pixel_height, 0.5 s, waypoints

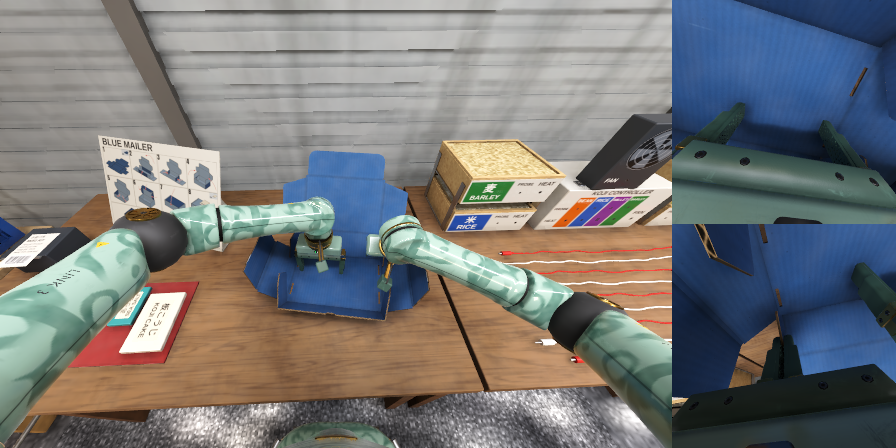R 130 489 374, 4 85 53, -100 0 8, 3. L -42 553 361, 0 100 0, -100 0 9, 104. Base. Head 0 46. Camera 567, 0 72 70, 100 0 0

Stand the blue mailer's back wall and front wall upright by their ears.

R381260055509498499497 L320268003500498500501 B500500500
